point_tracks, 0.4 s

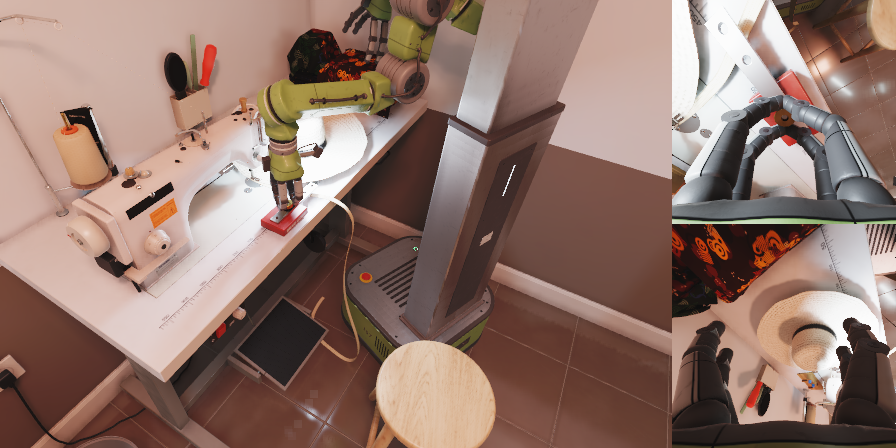R 74 -520 1214, -36 62 70, 41 78 -48, 126, tips 18 -74 147, 18 74 147, -18 74 147, -18 -74 147. L -116 -52 1001, -3 73 68, 40 63 -66, 0, tips 19 3 145, 18 -5 146, -18 -2 145, -18 6 146. Base. Camera 1455, 3 -73 -68
0: (378.6, 1.4, 1.130)
1: (349.8, 28.4, 1.248)
2: (372.2, 57.5, 1.179)
3: (0.018, -0.074, 0.147)
4: (0.018, 0.074, 0.147)
5: (-0.018, 0.074, 0.147)
6: (-0.018, -0.074, 0.147)
10: (283.5, 158.7, 0.919)
11: (287.5, 203.5, 0.994)
12: (284.8, 198.4, 1.007)
13: (0.019, 0.003, 0.145)
14: (0.018, -0.005, 0.146)
15: (-0.018, -0.002, 0.145)
16: (-0.018, 0.006, 0.146)
base: (0.000, 0.000, 0.000)

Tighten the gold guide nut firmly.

0: (378.6, 1.4, 1.130)
1: (349.9, 28.4, 1.249)
2: (372.3, 57.5, 1.179)
10: (283.2, 158.4, 0.919)
11: (283.7, 203.1, 0.994)
12: (288.1, 198.3, 1.008)
13: (0.019, -0.018, 0.132)
14: (0.018, 0.027, 0.125)
15: (-0.018, 0.026, 0.125)
16: (-0.018, -0.026, 0.125)
